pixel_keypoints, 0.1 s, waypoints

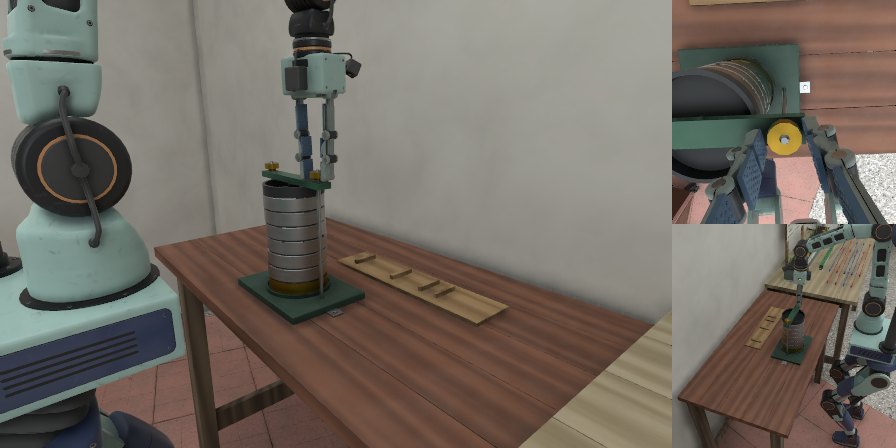R -34 -100 735, 2 96 28, 76 16 -63, 37. Base. Camera 373, -2 -96 -27

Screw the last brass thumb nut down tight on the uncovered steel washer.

R476308501464413485495414516 B499500500
